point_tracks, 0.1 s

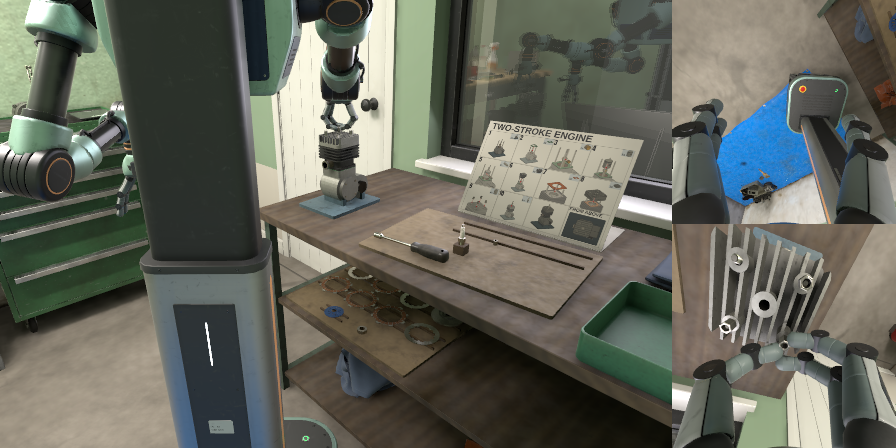R 13 -305 1465, 2 92 40, -90 -16 41, 0, tips 0 -10 129, 12 11 131, -12 -1 126. L -473 -39 1149, 3 92 39, 100 -2 -3, 126, tips 0 75 145, 12 -74 147, -12 -74 147. Base. Camera 540, -2 -92 -40
0: (338.2, 91.2, 1.417)
1: (341.7, 129.6, 1.461)
2: (336.2, 129.1, 1.469)
3: (0.000, -0.010, 0.129)
4: (0.012, 0.011, 0.131)
5: (-0.012, -0.001, 0.126)
10: (140.1, 162.2, 1.102)
11: (177.7, 207.4, 1.147)
12: (121.2, 208.4, 1.151)
13: (0.000, 0.075, 0.145)
14: (0.012, -0.074, 0.147)
15: (-0.012, -0.074, 0.147)
base: (0.000, 0.000, 0.000)

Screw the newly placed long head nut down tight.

0: (338.4, 91.8, 1.415)
1: (340.9, 130.4, 1.455)
2: (337.4, 129.5, 1.470)
3: (0.000, 0.009, 0.115)
4: (0.012, -0.009, 0.119)
5: (-0.012, -0.008, 0.121)
10: (139.9, 162.2, 1.102)
11: (177.6, 207.4, 1.147)
12: (121.1, 208.5, 1.151)
